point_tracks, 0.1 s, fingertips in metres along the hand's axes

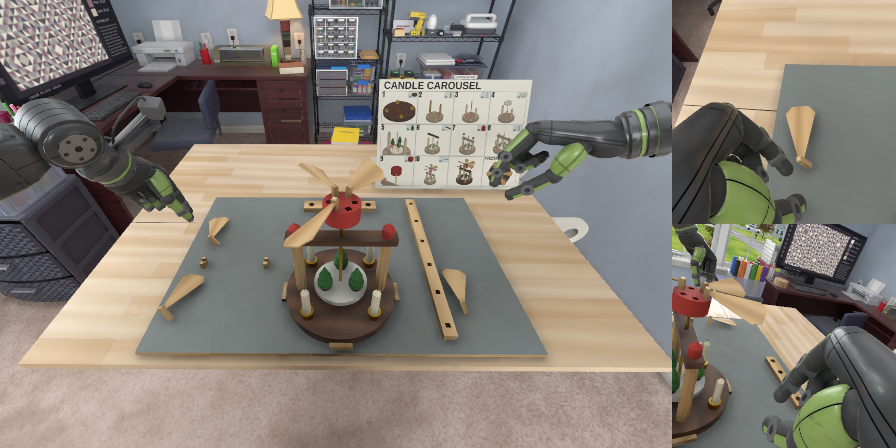R 257 -59 436, -50 67 55, -70 -69 20, 4, tips 15 33 124, 15 61 126, 7 43 74, -10 40 66, -22 39 59. L -284 -24 549, 43 69 58, 46 39 -80, 8, tips 15 -31 124, 16 -63 125, 6 -43 74, -10 -40 66, -21 -39 59. Base. Head 0 42. Camera 500, 0 -74 -67
0: (582.1, 114.5, 0.369)
1: (511.4, 189.3, 0.433)
2: (498.2, 178.6, 0.438)
3 thumb: (0.015, 0.033, 0.124)
4 index: (0.015, 0.061, 0.126)
5 middle: (0.007, 0.043, 0.074)
6 ring: (-0.010, 0.040, 0.066)
7 little: (-0.022, 0.039, 0.059)
10: (132.9, 158.8, 0.479)
11: (186.2, 213.1, 0.538)
12: (185.5, 207.9, 0.560)
13 thumb: (0.015, -0.031, 0.124)
14 index: (0.016, -0.063, 0.125)
15 middle: (0.006, -0.043, 0.074)
16 ring: (-0.010, -0.040, 0.066)
17 little: (-0.021, -0.039, 0.059)
base: (0.000, 0.000, 0.000)
head: (0.002, 0.730)

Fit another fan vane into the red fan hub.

0: (597.4, 124.4, 0.377)
1: (522.7, 194.8, 0.439)
2: (510.1, 183.4, 0.446)
4 index: (0.015, 0.060, 0.126)
7 little: (-0.022, 0.039, 0.060)
10: (138.1, 161.0, 0.493)
11: (189.3, 214.1, 0.550)
12: (186.8, 210.5, 0.571)
13 thumb: (0.015, -0.030, 0.124)
14 index: (0.015, -0.064, 0.125)
15 middle: (0.006, -0.043, 0.073)
17 little: (-0.021, -0.039, 0.058)
